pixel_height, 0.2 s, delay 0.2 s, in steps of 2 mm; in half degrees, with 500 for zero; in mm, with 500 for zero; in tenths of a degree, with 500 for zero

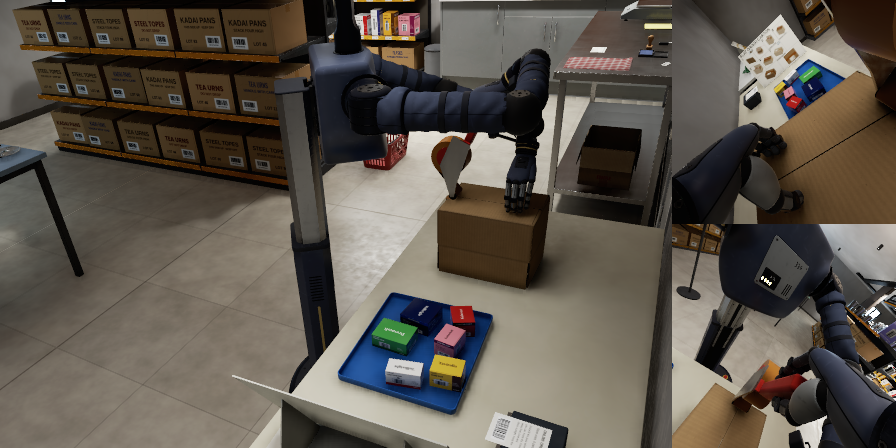R 346 569 1504, -17 98 10, -85 -19 49, 17, tips 16 33 124, 24 65 126, 5 65 125, -10 43 56, -22 41 51. L 446 793 1446, 0 100 0, 45 0 89, 64, tips 15 -8 125, 21 -88 125, 4 -86 125, -13 -90 122, -28 -91 108. Base. Camera 1786, -4 49 87, 100 9 0

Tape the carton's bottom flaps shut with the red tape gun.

R486125607500500499485t500528489i496477491m500483492r500500500l500500500 L512203493500500501504t499503500i500500500m500497501r500500500l500500500 B500500500
